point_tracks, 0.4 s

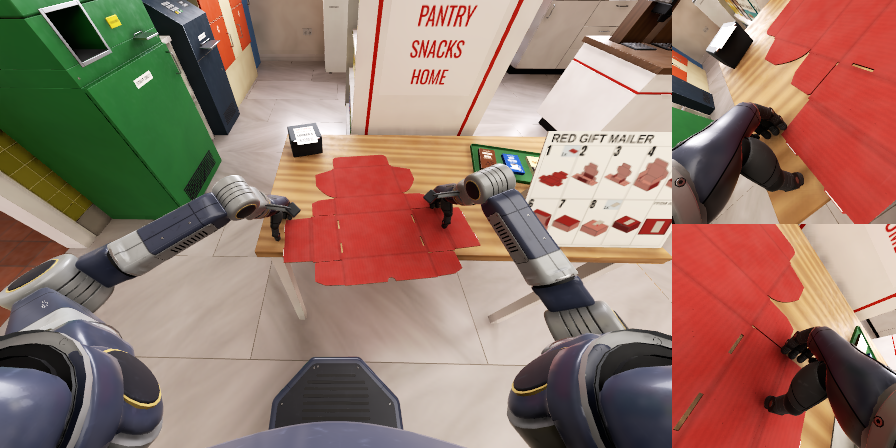R 317 -30 687, 15 65 75, -8 -75 66, 67, tips 15 6 125, 21 88 125, 4 88 125, -12 89 122, -28 90 109. L -157 6 662, -1 66 75, -21 73 -65, 68, tips 15 -5 125, 21 -88 125, 4 -88 125, -12 -89 122, -28 -89 109. Base. Head 0 52. Camera 1344, 0 -61 -79
0: (447.3, 182.7, 0.598)
1: (444.0, 224.0, 0.658)
2: (433.1, 203.5, 0.716)
3: (0.015, 0.006, 0.125)
4: (0.021, 0.088, 0.125)
5: (0.004, 0.088, 0.125)
6: (-0.012, 0.089, 0.122)
7: (-0.028, 0.090, 0.109)
10: (274.1, 194.3, 0.572)
11: (276.4, 236.6, 0.633)
12: (287.2, 214.5, 0.691)
13: (0.015, -0.005, 0.125)
14: (0.021, -0.088, 0.125)
15: (0.004, -0.088, 0.125)
16: (-0.012, -0.089, 0.122)
17: (-0.028, -0.089, 0.109)
base: (0.000, 0.000, 0.000)
head: (-0.002, 0.908)

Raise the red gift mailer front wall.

0: (441.9, 191.5, 0.579)
1: (438.6, 233.4, 0.639)
2: (428.8, 211.6, 0.697)
4: (0.022, 0.087, 0.125)
6: (-0.012, 0.088, 0.122)
7: (-0.028, 0.091, 0.109)
10: (269.5, 196.7, 0.569)
11: (272.0, 239.1, 0.630)
12: (283.6, 217.2, 0.687)
13: (0.015, -0.006, 0.125)
14: (0.021, -0.088, 0.126)
15: (0.004, -0.088, 0.126)
17: (-0.028, -0.090, 0.109)
head: (-0.004, 0.906)
